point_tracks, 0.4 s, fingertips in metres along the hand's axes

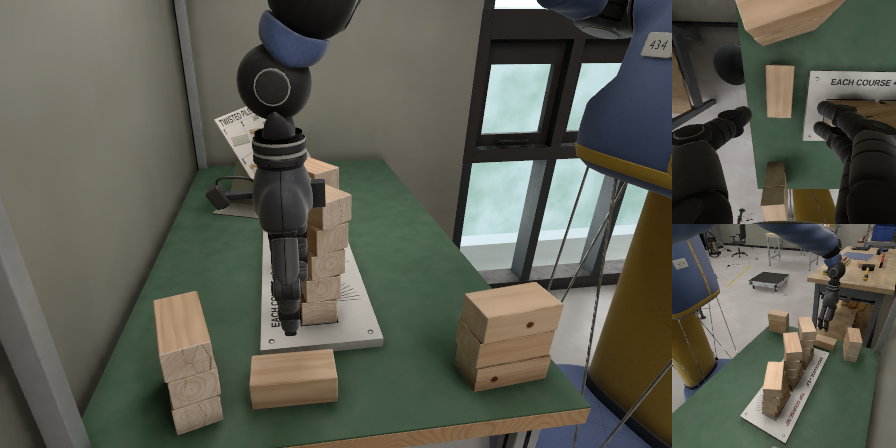R -61 89 557, 1 90 44, -10 -44 89, 85, tips 0 -55 177, 15 53 178, -15 53 178. Base. Camera 486, 0 -90 -43
0: (282.9, 207.2, 0.504)
1: (289.0, 316.0, 0.510)
2: (288.8, 269.1, 0.604)
3 thumb: (0.000, -0.055, 0.177)
4 index: (0.015, 0.053, 0.178)
5 middle: (-0.015, 0.053, 0.178)
base: (0.000, 0.000, 0.000)

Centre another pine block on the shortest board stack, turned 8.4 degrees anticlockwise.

0: (285.5, 257.1, 0.525)
1: (291.9, 361.6, 0.529)
2: (289.4, 309.6, 0.624)
3 thumb: (0.000, -0.056, 0.177)
4 index: (0.015, 0.054, 0.178)
5 middle: (-0.015, 0.054, 0.178)
